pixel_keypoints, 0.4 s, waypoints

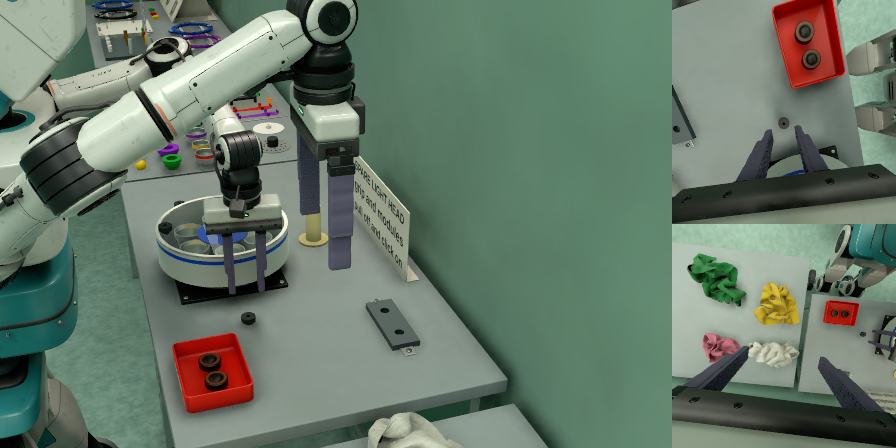R -14 7 972, 0 88 47, -27 -45 85, 128. L -160 108 1466, -1 88 47, -98 8 -16, 40. Camera 866, 0 -88 -47

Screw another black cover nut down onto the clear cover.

R486367500 L409551522395638520428633520
